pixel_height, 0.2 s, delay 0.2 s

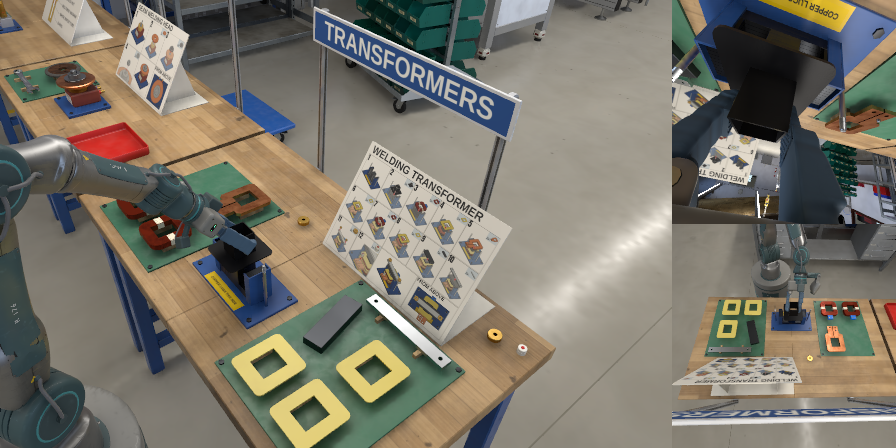R -196 799 929, 50 77 40, -63 1 78, 51. Base. Camera 929, 3 63 77, 100 -4 0

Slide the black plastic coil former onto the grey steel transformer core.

R236237116500500500490 B500500500
